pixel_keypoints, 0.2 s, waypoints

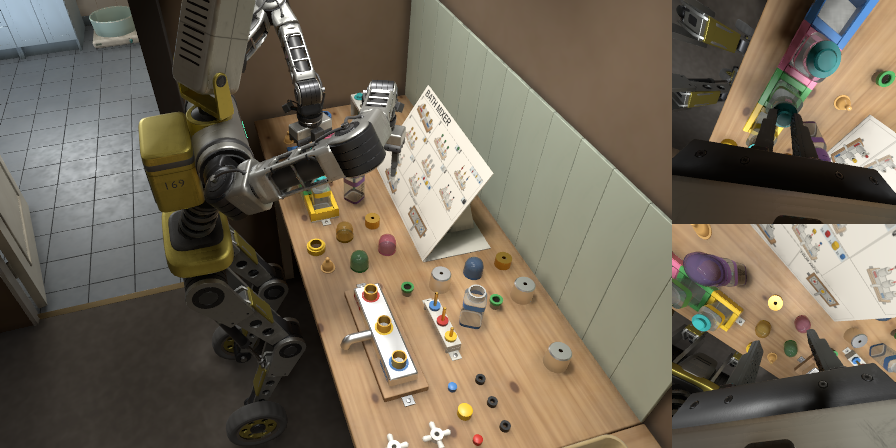R 108 -140 1375, 2 72 69, 95 21 -25, 62. L -67 -187 1557, 2 72 69, 82 -41 40, 21. Base. Camera 1076, -3 -72 -69

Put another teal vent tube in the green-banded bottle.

R544355500 L473348502481399501471405503 B500500500
